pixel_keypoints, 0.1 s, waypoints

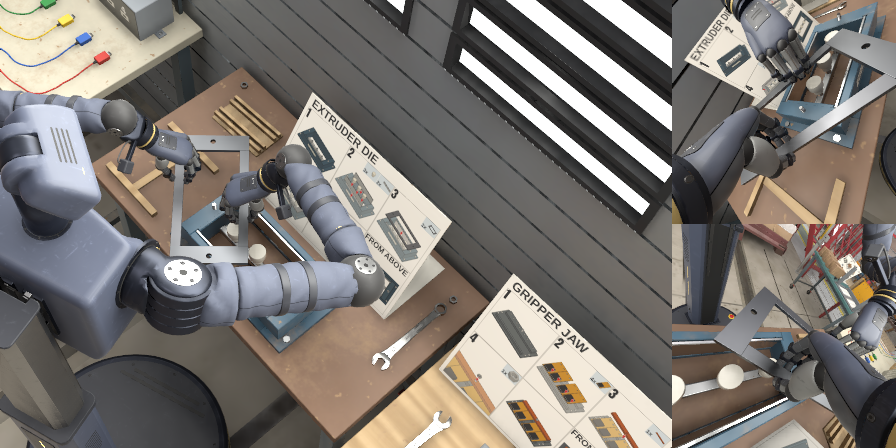R -200 -15 1965, -6 49 87, -100 0 -7, 15, tips 15 32 124, 22 62 126, 4 63 126, -12 63 122, -28 57 110. L -347 -104 2007, -6 49 87, -100 -1 -6, 15, tips 16 -32 124, 22 -62 126, 4 -63 126, -12 -62 121, -28 -59 109. Base. Camera 2677, 6 -49 -87

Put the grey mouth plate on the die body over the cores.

R426457496431498496422501495t503529488i499481493m500490496r501495498l500501500 L348413486348459486357457487t501472489i499518493m500510496r500505499l500500500 B500500501
